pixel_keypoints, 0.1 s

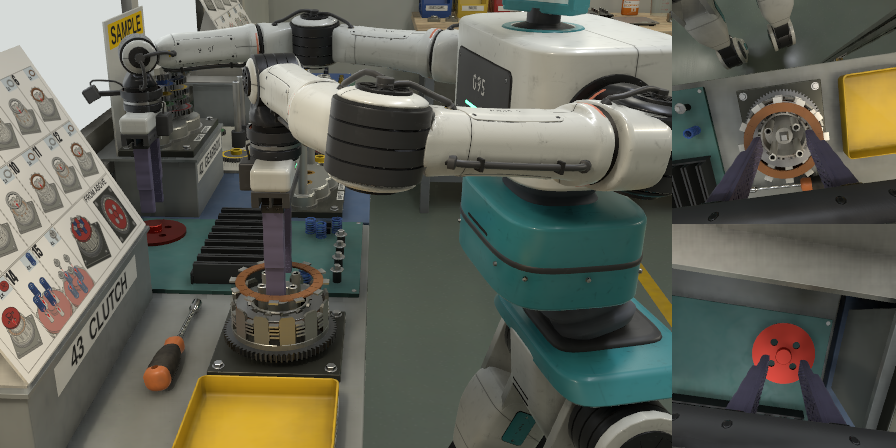R -327 -42 1411, 1 93 37, 5 -37 93, 44. L -74 68 1042, 0 93 37, -5 37 -93, 65. Base. Camera 549, 0 -93 -37

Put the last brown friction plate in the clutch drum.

R310367500311474500320456500 L440457503439608501446563505
